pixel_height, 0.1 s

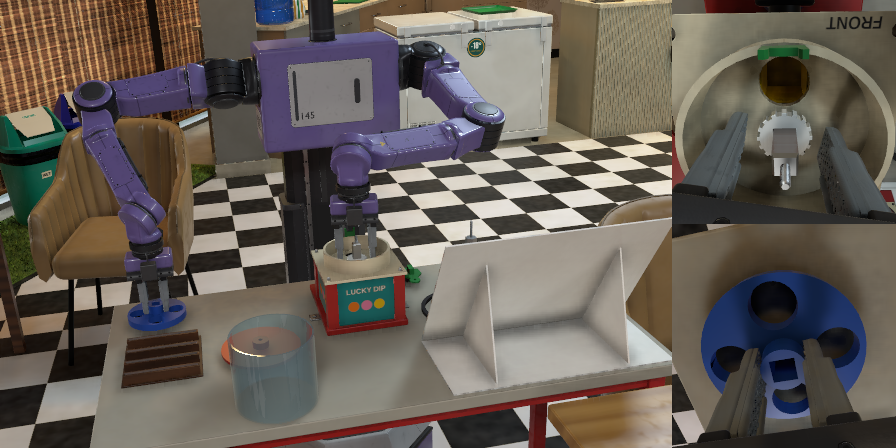R -426 737 1479, 0 100 0, 98 0 19, 31. L 8 633 1466, 0 100 0, 100 0 0, 56. Base. Camera 770, -2 36 93, 100 5 0

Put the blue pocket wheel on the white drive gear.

R164288072500500500469 L358231184500500500500 B500500500
